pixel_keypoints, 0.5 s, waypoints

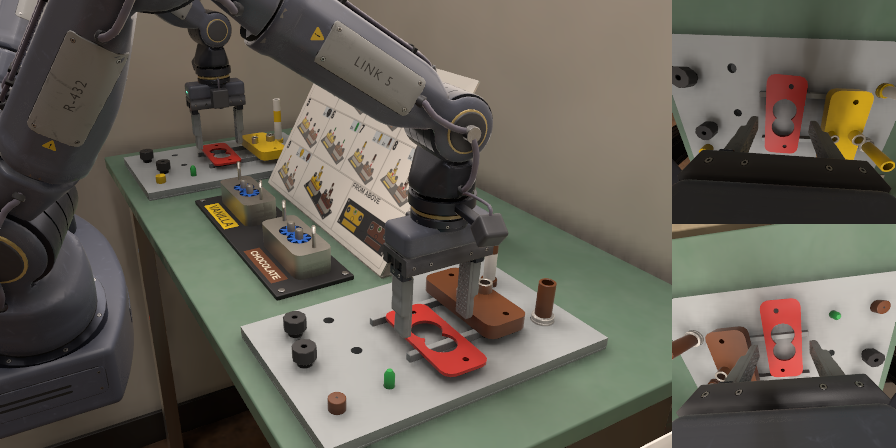R 111 102 715, 1 90 43, -90 20 -40, 72. L -242 -174 1318, 1 91 42, 91 -18 37, 73. Base. Camera 439, -1 -91 -42

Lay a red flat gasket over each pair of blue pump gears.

R602513513629639511562671512 L378302506405383506362393506 B500500500
